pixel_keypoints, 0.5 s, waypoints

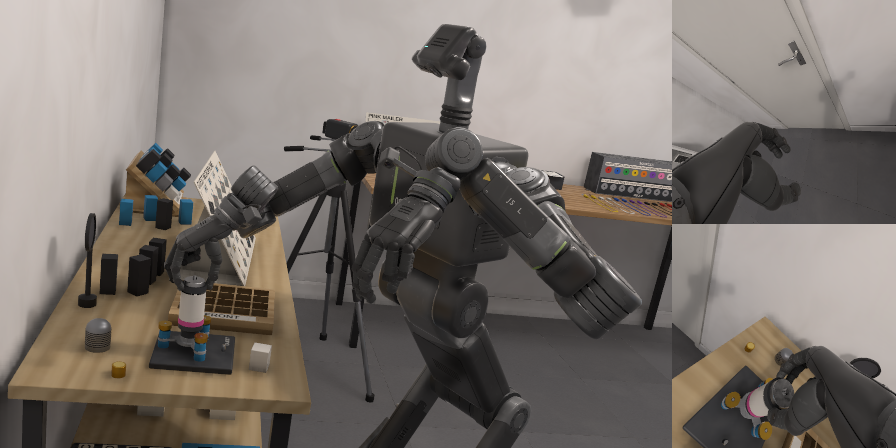R -282 115 1409, -14 95 27, -95 -5 -30, 39, tips 15 16 124, 24 70 125, 6 70 125, -10 43 56, -22 42 51. L 63 92 1032, -14 95 27, 66 -11 74, 45, tips 15 -17 124, 24 -76 125, 6 -77 125, -10 -40 66, -21 -39 59. Base. Camera 690, 14 -95 -27

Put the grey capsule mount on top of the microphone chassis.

R363501500372584509343591492t500497500i500502500m500502500r500499500l501499500 L555475500557588501528601498t500500500i500500500m500499500r500500499l501500500 B500500500
